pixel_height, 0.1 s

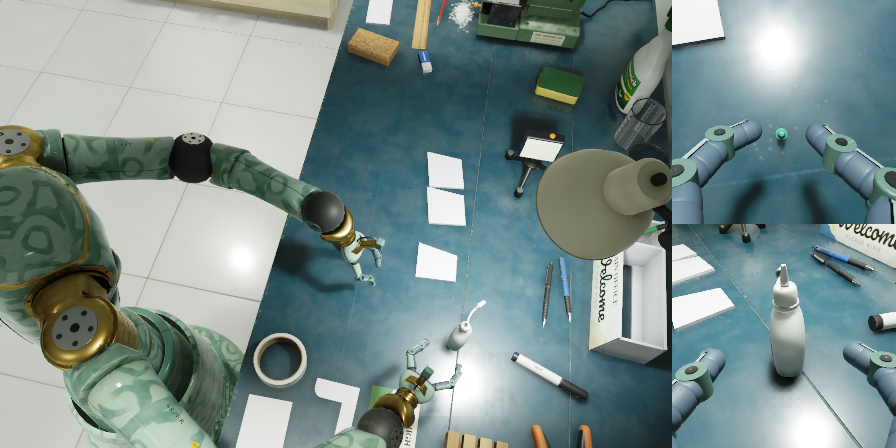R 169 903 275, 62 28 73, 76 0 -65, 52, tips 0 -32 96, 0 31 97. L 67 931 442, 51 83 -22, -40 0 -92, 19, tips 0 15 96, 0 -15 97. Camera 991, 0 87 50, 100 0 0

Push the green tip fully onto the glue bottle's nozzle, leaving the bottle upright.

R440355088500500500501t500500500i500500500 L373269061500500500499t500500500i500499500
